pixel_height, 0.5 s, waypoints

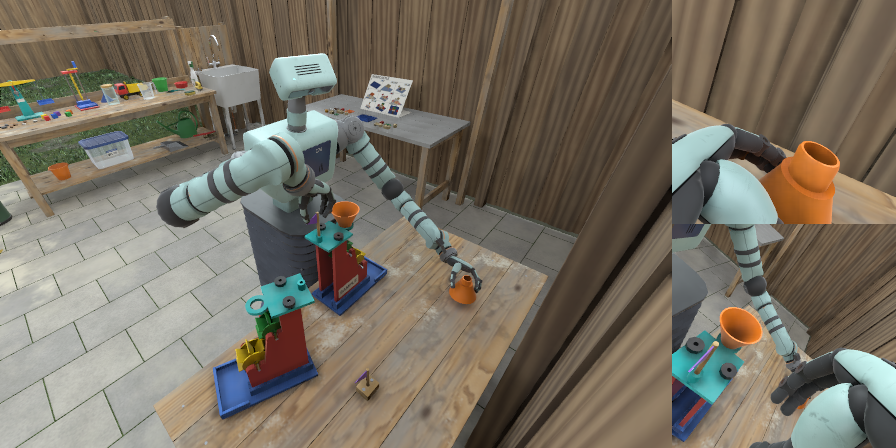R -58 406 591, -8 100 4, 75 3 66, 34, tips 13 16 104, 20 63 105, 6 62 105. L 409 805 728, -22 37 -90, -97 -1 24, 59, tips 13 -3 105, 20 -71 105, 6 -78 105. Base. Camera 867, -2 59 81, 100 3 0

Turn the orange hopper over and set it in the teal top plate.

R315214461500500500501t500500500i500500500m500500500 L475246240518499464485t500488500i500506500m500505500 B500500500
